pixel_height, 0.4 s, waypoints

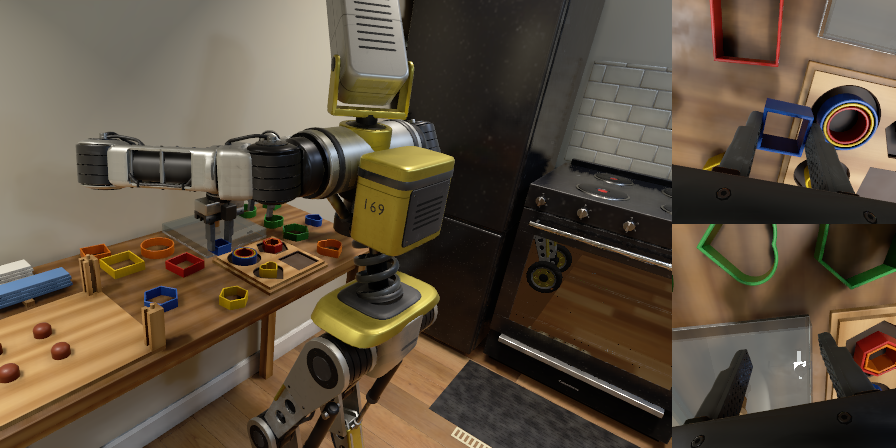R -179 509 1250, -8 99 -14, 85 0 -52, 62. L -240 503 995, -1 100 0, 64 0 77, 39. Base. Camera 588, 4 39 92, 100 -10 0

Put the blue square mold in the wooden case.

R265200074494563507500 L252241082500499500496 B500500500
